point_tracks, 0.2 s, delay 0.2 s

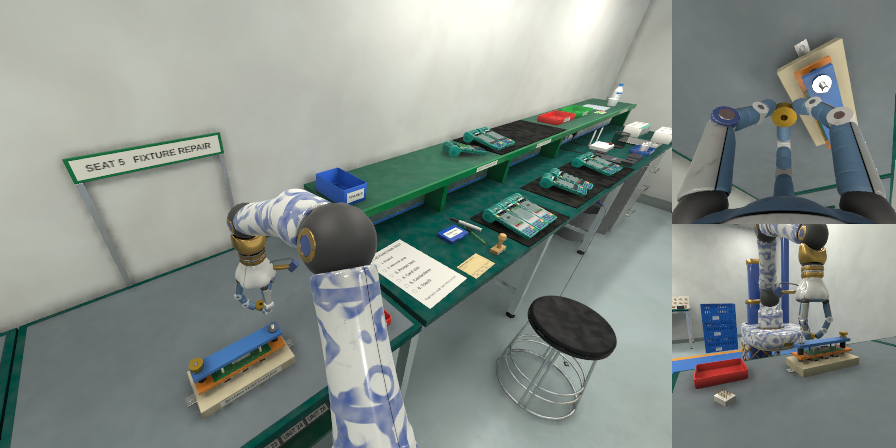R -189 202 777, 0 84 55, -36 51 -78, 23, tips 0 -19 147, 17 10 147, -18 10 146. Base. Camera 723, 0 -84 -54
0: (253.7, 266.9, 0.711)
1: (265.0, 297.0, 0.794)
2: (255.6, 309.1, 0.760)
3: (0.000, -0.019, 0.147)
4: (0.017, 0.010, 0.147)
5: (-0.018, 0.010, 0.146)
base: (0.000, 0.000, 0.000)

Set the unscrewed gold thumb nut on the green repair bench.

0: (247.5, 268.1, 0.767)
1: (259.6, 300.1, 0.837)
2: (248.9, 302.7, 0.829)
3: (0.000, -0.008, 0.142)
4: (0.003, 0.002, 0.140)
5: (-0.004, 0.002, 0.139)
